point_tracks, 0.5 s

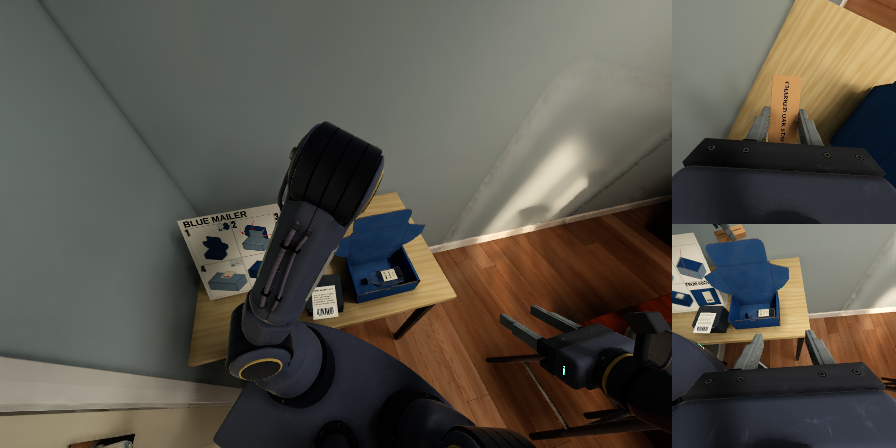R 359 178 429, -19 -18 97, 97 -18 15, 60. L 59 -110 765, 5 25 97, 62 75 -23, 38. Base. Camera 784, 0 -62 -78
0: (607.3, 366.0, 0.314)
1: (504.2, 321.3, 0.423)
2: (539.6, 311.0, 0.436)
10: (353.2, 174.5, 0.649)
11: (357.8, 196.8, 0.759)
12: (346.9, 184.6, 0.772)
base: (0.000, 0.000, 0.000)

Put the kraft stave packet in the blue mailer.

0: (607.4, 366.4, 0.313)
1: (504.3, 321.5, 0.423)
2: (539.8, 311.2, 0.435)
10: (367.7, 173.1, 0.532)
11: (366.5, 197.2, 0.644)
12: (363.1, 191.5, 0.650)
